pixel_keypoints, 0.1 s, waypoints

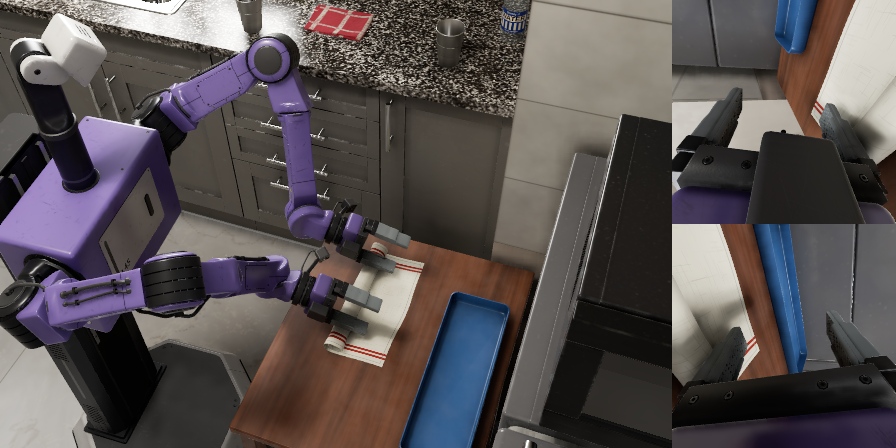R 64 184 1574, 92 38 2, 24 -54 -81, 93. L 128 63 1673, 93 38 2, -23 54 81, 93. Camera 1389, -5 -65 -76

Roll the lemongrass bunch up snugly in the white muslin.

R489614497536667499554628496 L521522497564575499582533496
